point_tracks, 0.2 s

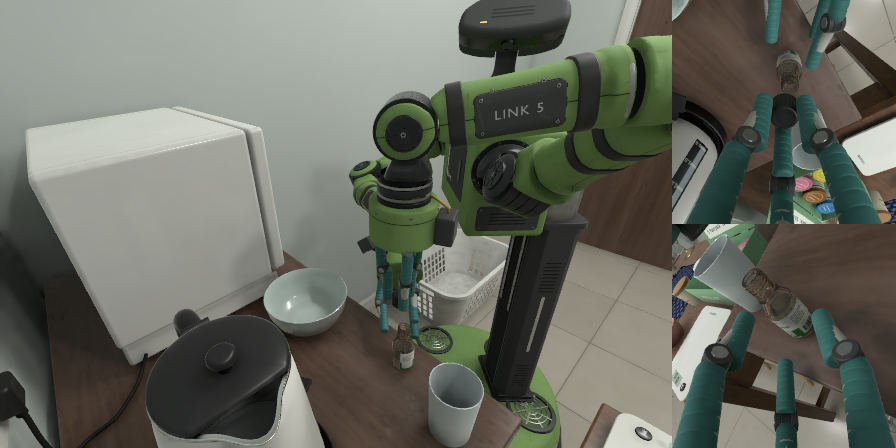R 111 162 543, -5 73 -68, -98 9 17, 50. L 90 96 466, 6 88 48, 84 -31 45, 22. Camera 1272, -6 -88 -48
0: (397.7, 263.1, 0.625)
1: (425.4, 322.3, 0.537)
2: (381.5, 323.9, 0.550)
10: (402.1, 215.6, 0.409)
11: (410.4, 286.2, 0.476)
12: (387.7, 298.3, 0.457)

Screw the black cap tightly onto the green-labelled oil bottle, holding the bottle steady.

0: (397.6, 263.1, 0.625)
1: (425.2, 322.3, 0.537)
2: (381.4, 323.9, 0.549)
10: (408.5, 217.7, 0.404)
11: (410.1, 291.4, 0.467)
12: (399.6, 298.3, 0.456)
